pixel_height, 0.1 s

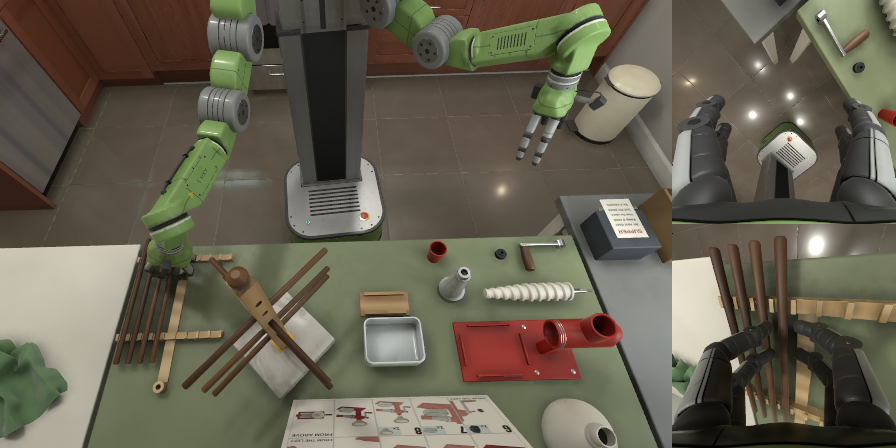R -436 818 347, -38 93 -1, 93 38 3, 22, tips 18 -19 146, 18 19 147, -18 19 146, -18 -19 147. L 485 644 607, 14 98 -14, -63 -2 -78, 126, tips 18 74 147, 18 -74 147, -18 -74 147, -18 74 147. Base. Camera 854, -2 86 50, 100 2 0

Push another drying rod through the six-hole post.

R172270028500500499500i500500500m500500500r500500500 L540138210500500500500 B500500500
